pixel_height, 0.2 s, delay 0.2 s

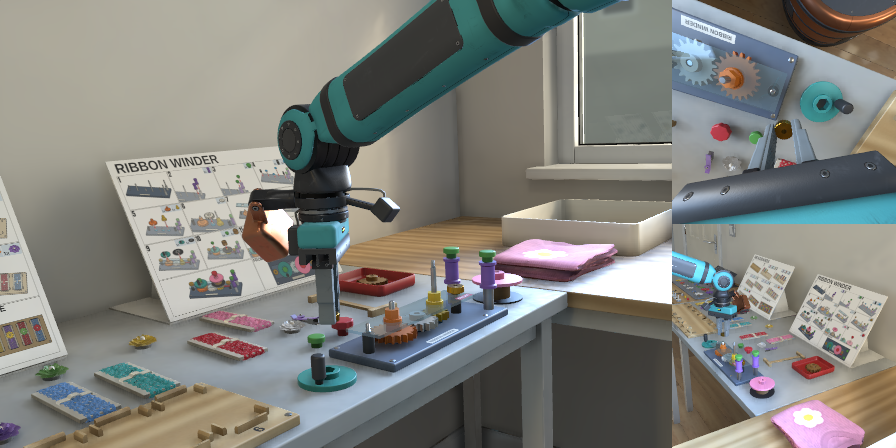R -23 243 876, 0 100 0, -16 0 -99, 22. Camera 311, -1 15 99, 100 6 0

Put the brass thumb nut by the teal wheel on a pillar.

R362303077500409500478
